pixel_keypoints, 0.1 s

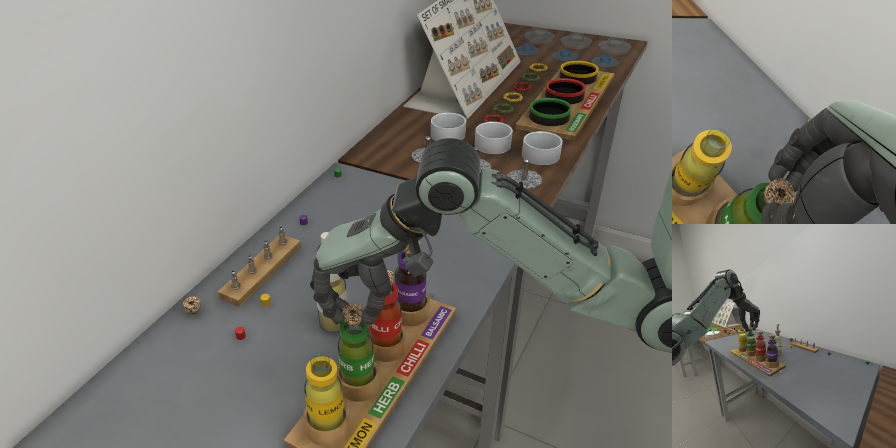R 24 122 906, 7 80 59, -94 -14 30, 21, tips 20 35 149, 31 75 150, 8 76 150, -13 51 67. Base. Camera 810, -6 -80 -59

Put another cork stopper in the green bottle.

R511530502525632504507626499t501518495i499492498m499491497r500499501 B500500500
